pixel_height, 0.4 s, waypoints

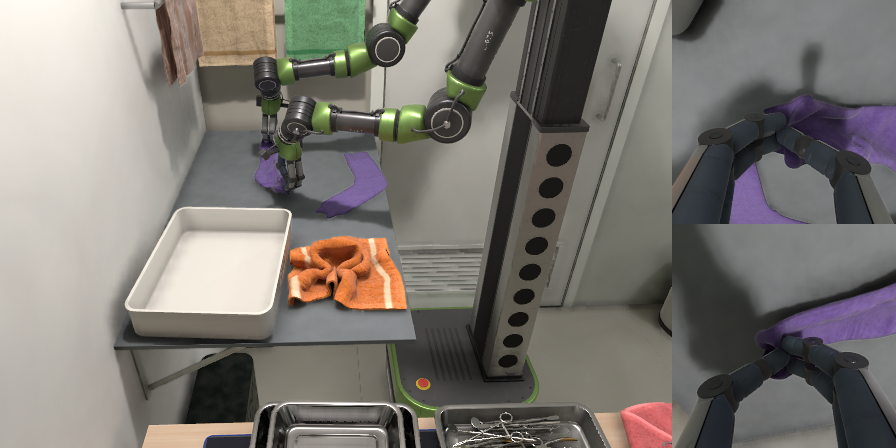R -211 711 1555, -8 100 -3, -12 -4 -99, 0, tips 0 -4 142, 12 7 145, -12 8 145. L -131 712 1259, -2 100 3, -57 -4 82, 0, tips 0 2 139, 12 -7 144, -12 -8 144. Base. Camera 781, 0 56 83, 100 1 0

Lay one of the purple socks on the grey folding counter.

R294130094503496491500t500513494i500489495m500487495 L321172099494524496500t500483490i500518491m500519491 B500500500
